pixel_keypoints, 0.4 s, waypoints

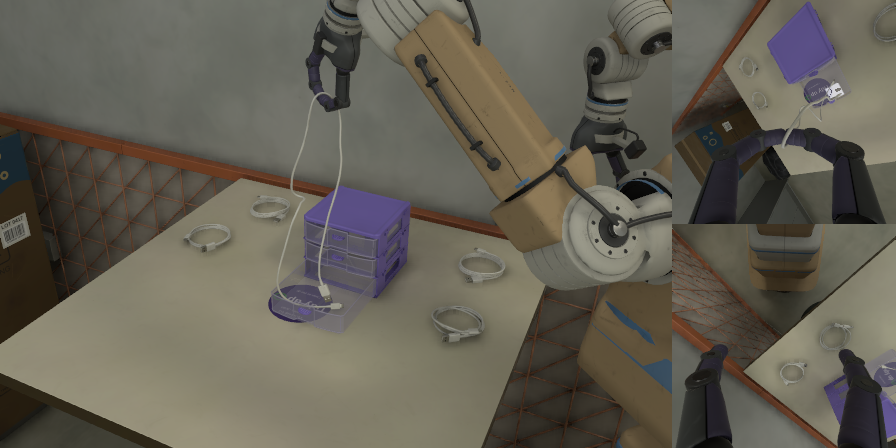R 403 -33 1095, -1 87 49, -95 15 -28, 126, tips 0 -74 146, 0 74 147. L -24 -194 1071, -23 61 76, 47 75 -46, 0, tips 0 7 131, 0 -4 132. Camera 750, 1 -87 -49

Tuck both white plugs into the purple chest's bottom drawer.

R761364500 L502217498491316501478305496t500496497i500509495
